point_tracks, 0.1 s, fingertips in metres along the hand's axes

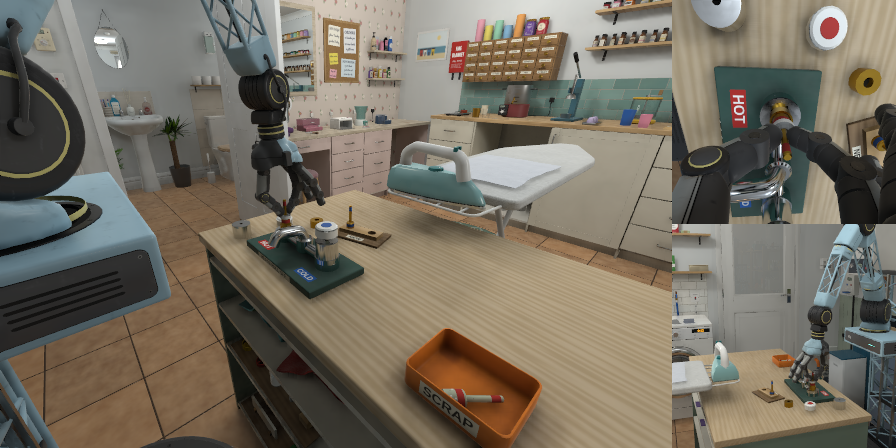R -134 -44 796, 8 89 45, 78 -33 53, 3, tips 0 -14 176, 30 98 176, 0 12 177, -30 95 176. Camera 386, -1 -92 -40
0: (275.3, 160.2, 0.742)
1: (279.1, 207.3, 0.790)
2: (286.7, 204.6, 0.802)
3 thumb: (0.000, -0.014, 0.176)
4 index: (0.030, 0.098, 0.176)
5 middle: (0.000, 0.012, 0.177)
6 ring: (-0.030, 0.095, 0.176)

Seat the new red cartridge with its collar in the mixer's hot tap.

0: (275.8, 166.2, 0.748)
1: (279.9, 212.4, 0.797)
2: (286.6, 210.0, 0.808)
3 thumb: (0.000, -0.006, 0.173)
4 index: (0.030, 0.098, 0.175)
5 middle: (0.000, 0.001, 0.173)
6 ring: (-0.030, 0.096, 0.176)
